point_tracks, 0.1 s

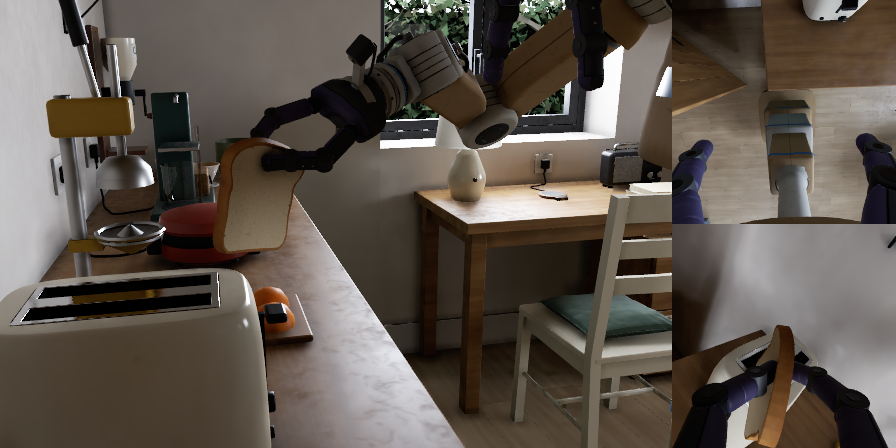R -71 -71 641, -74 50 -45, -67 -58 46, 3, tips 0 -10 145, 0 9 145. L 155 -121 486, 2 97 25, -20 -24 95, 126, tips 0 75 146, 0 -74 147. Camera 412, -2 -97 -25
0: (351.5, 106.0, 0.696)
1: (273.4, 159.8, 0.636)
2: (259.5, 148.0, 0.647)
3: (0.000, -0.010, 0.145)
4: (0.000, 0.009, 0.145)
10: (544.3, -101.9, 0.456)
11: (492.8, 66.8, 0.555)
12: (589.2, 68.0, 0.417)
13: (0.000, 0.075, 0.146)
14: (0.000, -0.074, 0.147)

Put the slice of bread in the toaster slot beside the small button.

0: (320.7, 91.1, 0.657)
1: (232.1, 153.2, 0.610)
2: (221.5, 144.5, 0.623)
3: (0.000, -0.009, 0.144)
4: (0.000, 0.007, 0.144)
10: (544.7, -101.9, 0.456)
11: (492.9, 66.7, 0.555)
12: (589.3, 68.2, 0.417)
